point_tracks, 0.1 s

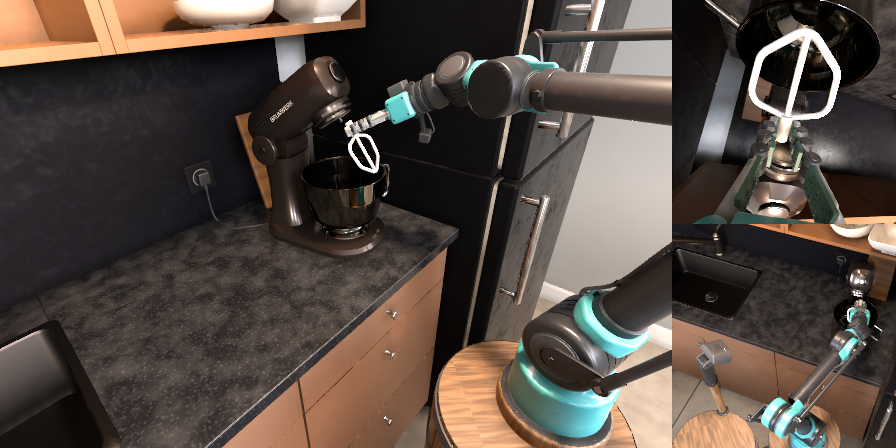R 47 -226 839, -74 18 65, -53 45 -72, 16. Camera 541, -5 -86 -51
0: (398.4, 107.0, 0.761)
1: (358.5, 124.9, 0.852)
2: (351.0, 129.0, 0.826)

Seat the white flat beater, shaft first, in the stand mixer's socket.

0: (394.9, 110.8, 0.774)
1: (354.4, 129.1, 0.859)
2: (350.3, 131.3, 0.845)
